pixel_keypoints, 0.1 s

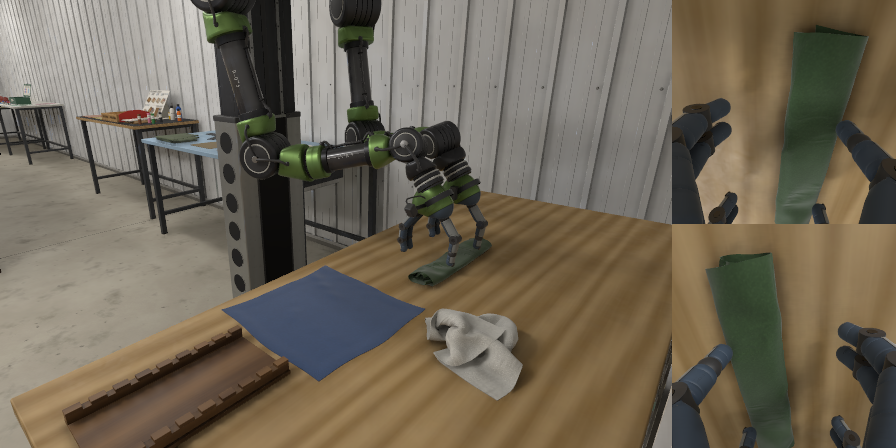R 204 61 939, -1 93 36, -73 -26 64, 95, tips 0 -56 146, 12 55 147, -12 55 147. L 289 30 1024, -2 93 36, 73 26 -63, 95, tips 0 57 145, 12 -55 147, -12 -56 147. Base. Camera 1279, -1 -94 -34

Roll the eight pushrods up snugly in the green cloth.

R596470501615559499569534503t500500500i500500500m500500500 L624452501640533501598512501t500500500i500499500m500500500 B500500500
